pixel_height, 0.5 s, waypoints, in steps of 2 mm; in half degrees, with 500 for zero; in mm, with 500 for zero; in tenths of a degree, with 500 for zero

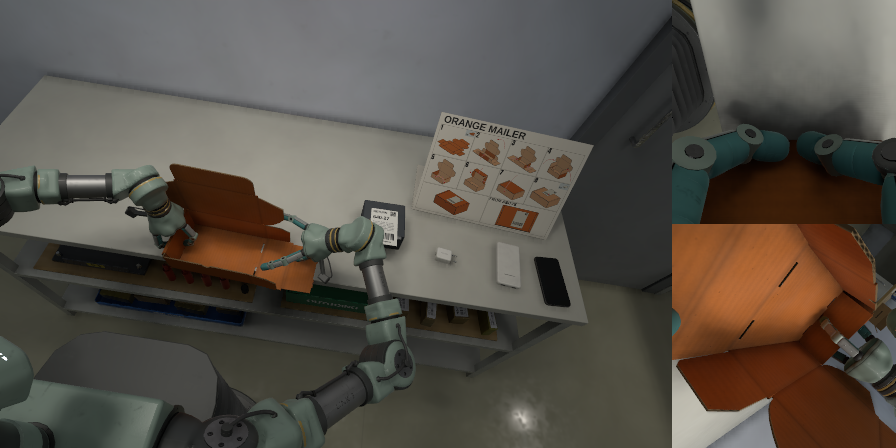R -62 871 490, -82 54 16, -56 -83 -4, 142, tips 0 -82 146, 71 41 147, -71 41 147. L -340 936 529, 9 100 -2, -34 5 94, 15, tips 0 18 142, 11 1 138, -13 -11 140. Base. Camera 1754, 8 84 54, 100 -9 0

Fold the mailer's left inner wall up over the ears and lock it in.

R280247436501499502500t500481491i500500500m500500500 L180240408500501500485t500483494i481503492m518513491 B500500500
